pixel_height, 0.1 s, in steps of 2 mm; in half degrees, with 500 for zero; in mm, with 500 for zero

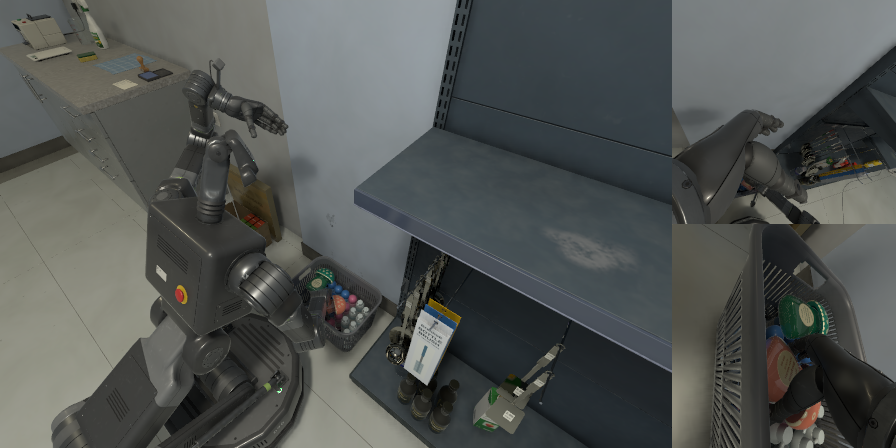R -89 1341 804, 25 97 -7, -20 12 97, 96, tips 15 -12 123, 21 106 124, 4 106 125, -13 107 122, -28 104 102. L -209 465 865, 58 51 -63, -62 -23 -75, 96, tips 15 12 123, 21 -106 124, 4 -106 125, -13 -107 122, -28 -104 102. Camera 1501, -2 70 71, 100 3 0

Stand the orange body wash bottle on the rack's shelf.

R325306080500500500498t500508501i500497501m500492500r500492500l500494503 L269129518
